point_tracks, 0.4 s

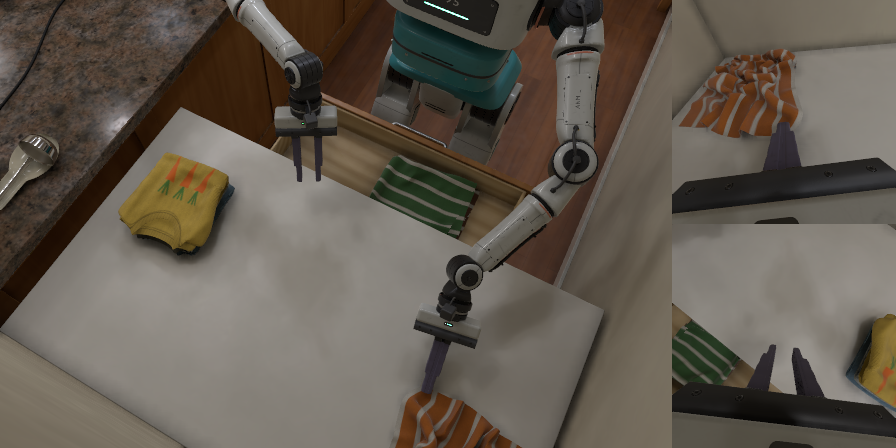R -61 -112 1377, 1 74 67, -100 2 -1, 30. L 193 341 1282, -25 94 22, -95 -29 15, 0. Base. Camera 2121, 0 -44 -90
0: (305.7, 128.8, 1.297)
1: (319.0, 173.4, 1.378)
2: (296.8, 173.8, 1.377)
10: (443.3, 333.5, 1.256)
11: (422.1, 383.4, 1.284)
12: (431.3, 386.5, 1.281)
base: (0.000, 0.000, 0.000)

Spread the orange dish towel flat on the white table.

0: (305.7, 129.2, 1.297)
1: (319.0, 173.7, 1.378)
2: (296.8, 174.2, 1.377)
10: (434.8, 320.3, 1.274)
11: (413.2, 369.1, 1.304)
12: (423.7, 372.7, 1.300)
